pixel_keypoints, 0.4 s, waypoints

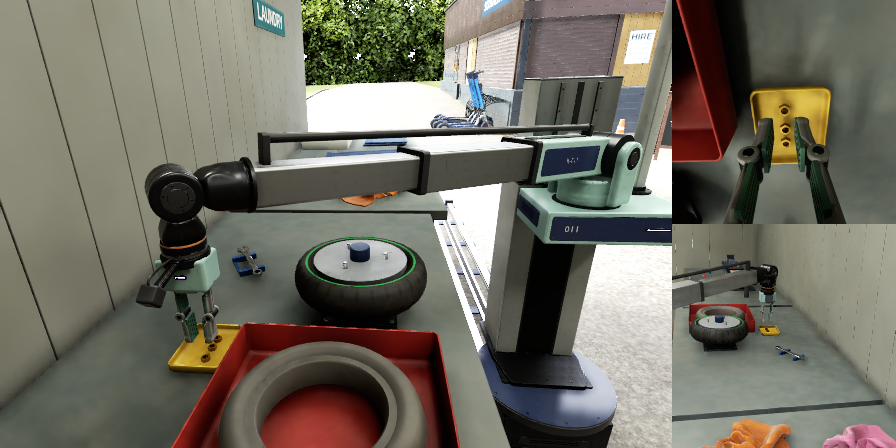R -214 168 607, 3 93 36, -99 -1 11, 20. Base. Camera 429, -3 -93 -36

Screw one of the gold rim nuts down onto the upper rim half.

R356592525 B500500500
